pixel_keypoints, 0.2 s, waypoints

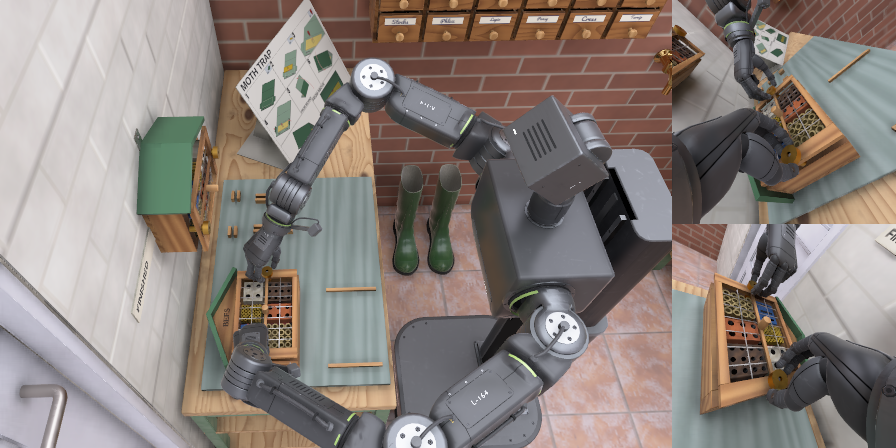R -154 105 1179, -3 58 81, -67 59 -45, 29, tips 12 18 104, 20 60 105, 5 60 106, -9 33 56, -18 33 50. L -150 258 1075, -1 54 84, 13 84 -53, 19, tips 11 -22 104, 20 -55 105, 4 -52 105, -8 -36 47, -18 -35 43. Base. Camera 1953, 1 -56 -83

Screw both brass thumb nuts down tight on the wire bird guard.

R426523500438555502422581498t500500500i500500500m500500500r500500500l500500500 L420654500430702499422672500t500501500i500498500m500498500r500500500l500500500 B500500500
